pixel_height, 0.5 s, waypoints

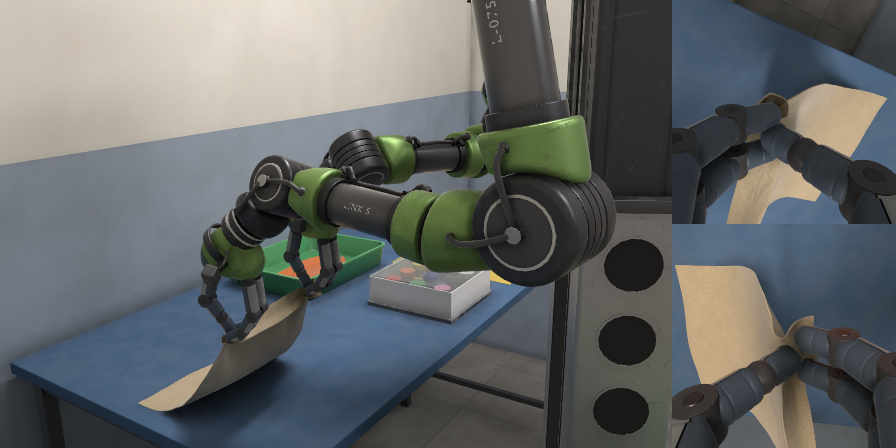R -61 371 1027, -14 99 9, 83 16 -53, 0, tips 0 2 142, 12 14 145, -12 15 146. L -165 376 859, -15 98 9, -93 -17 31, 0, tips 0 -5 140, 12 -11 144, -12 -9 144. Base. Camera 555, -1 26 97, 100 3 0

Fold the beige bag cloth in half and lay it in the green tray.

R275241250506490510500t500516490i500486494m500484494 L201281247503495510500t500488493i500513494m500511494 B500500500
